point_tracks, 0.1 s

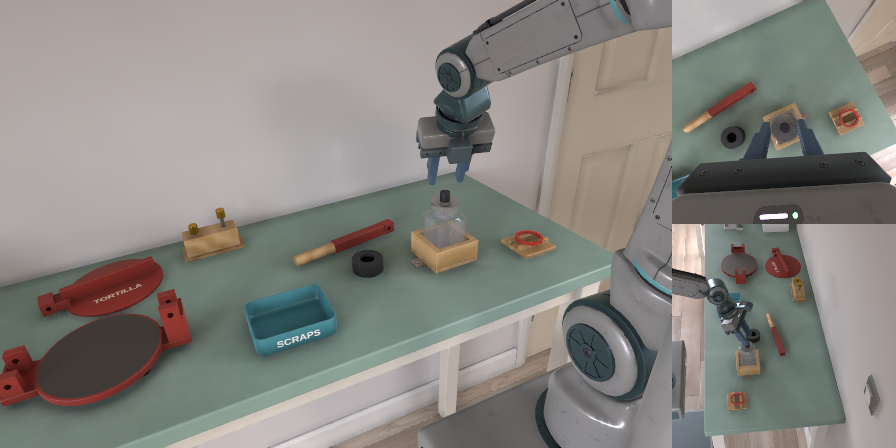R 193 -85 800, 6 58 81, 100 -10 0, 38. Camera 494, -8 -87 -48
0: (455.7, 122.6, 0.702)
1: (428.4, 175.9, 0.800)
2: (461.4, 172.7, 0.800)

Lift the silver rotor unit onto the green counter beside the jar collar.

0: (455.2, 132.7, 0.710)
1: (428.2, 184.3, 0.808)
2: (460.9, 181.2, 0.808)
